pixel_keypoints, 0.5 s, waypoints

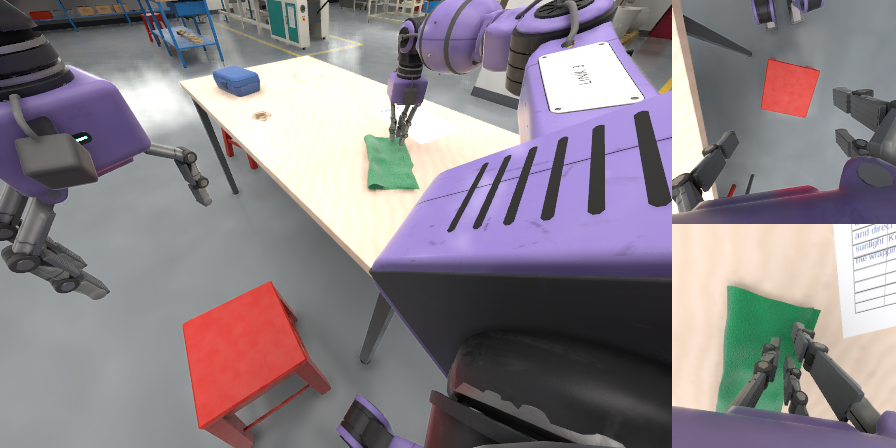R 192 -284 744, 0 67 74, 100 -1 2, 13. L -220 13 285, 0 66 75, -57 62 -55, 128. Camera 1166, 0 -66 -75

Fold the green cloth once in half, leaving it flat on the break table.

R576321402553385413578385415 L235380500
